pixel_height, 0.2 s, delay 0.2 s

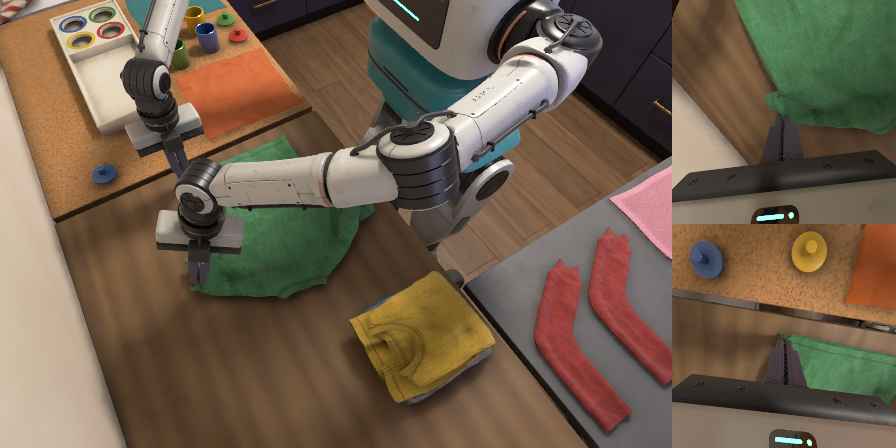R -336 776 588, -5 100 -3, 85 6 53, 3. L -258 754 343, -27 96 -9, 96 28 7, 4. Base. Camera 808, -1 86 52, 100 1 0

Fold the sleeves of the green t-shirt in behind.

R186170042497500505499 L210260081505480494497 B500500500
